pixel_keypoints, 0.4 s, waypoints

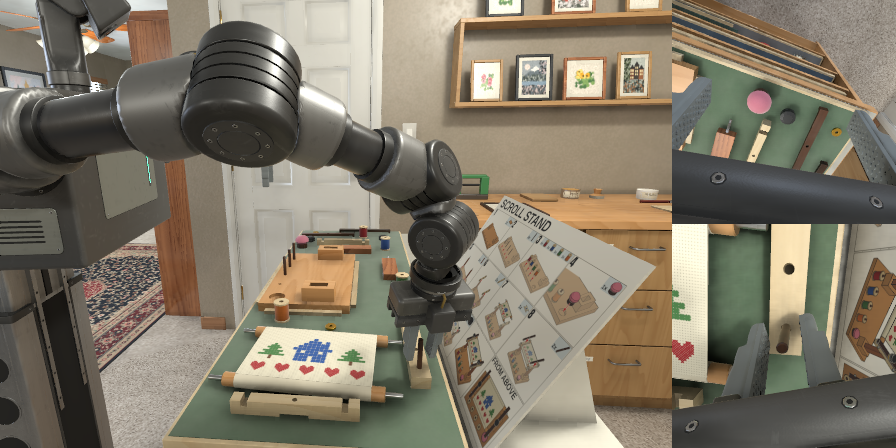R 131 195 575, -4 88 47, 98 -5 17, 26. L -224 -142 1220, 1 97 24, -6 -24 97, 110. Base. Camera 399, -1 -97 -24

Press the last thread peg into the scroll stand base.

R594593499577686504588684496 L430379500 B500500500
